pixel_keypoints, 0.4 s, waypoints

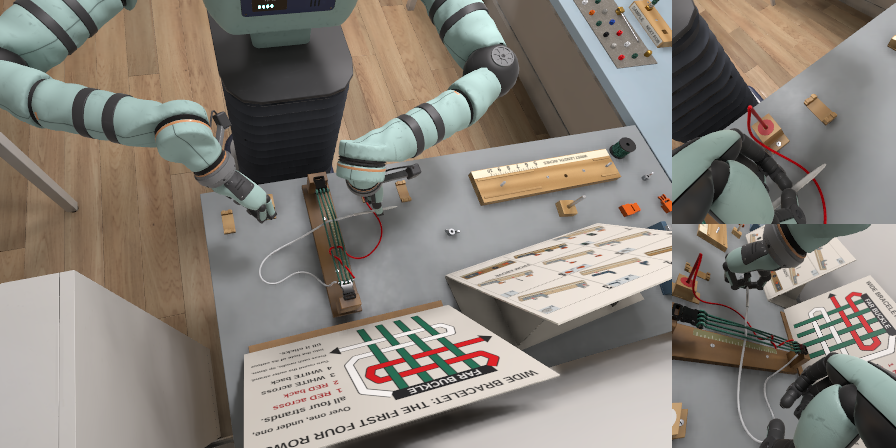R -149 -22 719, -12 39 91, 85 51 -11, 6, tips 14 26 91, 15 53 92, 6 36 62. L 85 -26 802, 29 75 59, 19 56 -81, 0, tips 15 -31 90, 16 -44 92, 6 -37 53. Base. Camera 1596, 12 -39 -91

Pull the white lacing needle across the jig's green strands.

R412432500413476499423485500t500499500i500500500m500500500 L569374484588456474584450476t501489494i502510493m500500500 B500500500
